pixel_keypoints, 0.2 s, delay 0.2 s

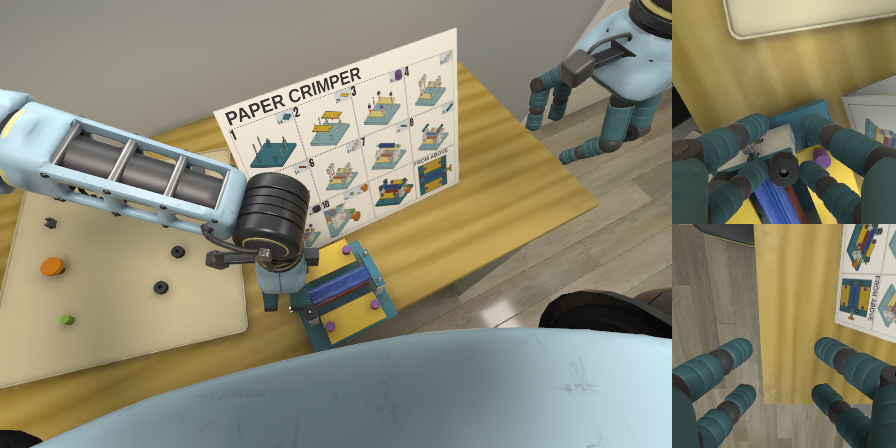R 274 -111 390, 0 45 89, -45 -80 40, 40, tips 19 -28 131, 19 28 131, -19 28 131, -19 -28 132. L -80 93 518, -8 45 89, -7 -89 45, 19, tips 19 18 131, 19 -18 131, -19 -19 131, -19 18 131. Base. Head -13 63. Camera 604, 0 -45 -89

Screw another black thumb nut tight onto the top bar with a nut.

R811216500743385502709338498i500500500m500500500r500500500 L445542504451573497448590514t500491496i500515494m500514495r500484494 B500500500
